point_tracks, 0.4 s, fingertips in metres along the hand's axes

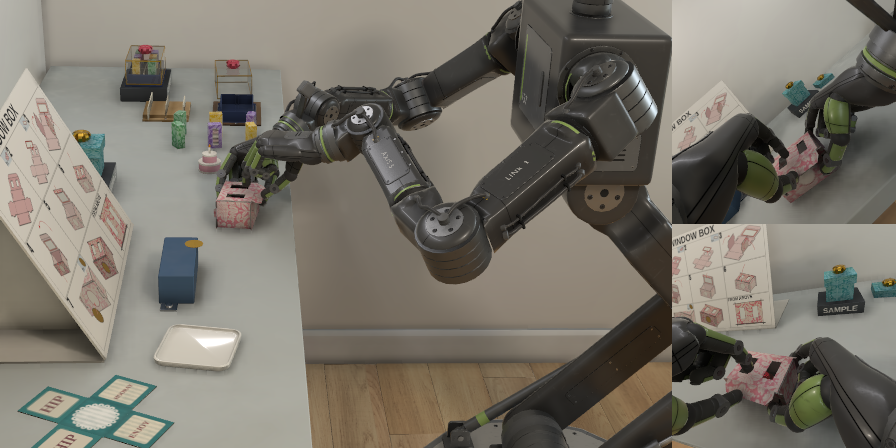R -150 -45 1883, -6 90 -44, -100 -8 -2, 31, tips 15 21 124, 15 90 125, 6 44 64, -10 42 57, -22 41 52. L -128 -63 1831, -50 75 43, 84 54 4, 10, tips 16 -29 124, 15 -65 125, 6 -44 74, -10 -40 66, -21 -39 60. Base. Camera 1576, 4 -91 -41
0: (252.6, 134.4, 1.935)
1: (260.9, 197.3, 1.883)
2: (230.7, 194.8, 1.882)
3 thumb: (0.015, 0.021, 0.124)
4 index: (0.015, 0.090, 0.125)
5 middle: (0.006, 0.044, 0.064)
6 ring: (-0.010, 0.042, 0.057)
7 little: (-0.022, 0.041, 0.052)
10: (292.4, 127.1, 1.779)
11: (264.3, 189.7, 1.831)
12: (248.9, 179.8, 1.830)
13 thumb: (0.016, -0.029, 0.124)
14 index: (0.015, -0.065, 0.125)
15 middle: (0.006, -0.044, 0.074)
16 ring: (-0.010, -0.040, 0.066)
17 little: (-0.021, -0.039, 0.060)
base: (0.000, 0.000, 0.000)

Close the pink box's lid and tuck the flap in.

0: (252.9, 134.9, 1.935)
1: (257.3, 197.4, 1.883)
2: (235.7, 195.8, 1.882)
3 thumb: (0.016, 0.029, 0.122)
4 index: (0.016, 0.077, 0.125)
5 middle: (0.006, 0.044, 0.063)
6 ring: (-0.010, 0.043, 0.056)
7 little: (-0.021, 0.042, 0.051)
10: (294.0, 131.6, 1.783)
11: (262.2, 192.2, 1.835)
12: (248.2, 182.3, 1.833)
13 thumb: (0.016, -0.032, 0.124)
17 little: (-0.021, -0.039, 0.059)
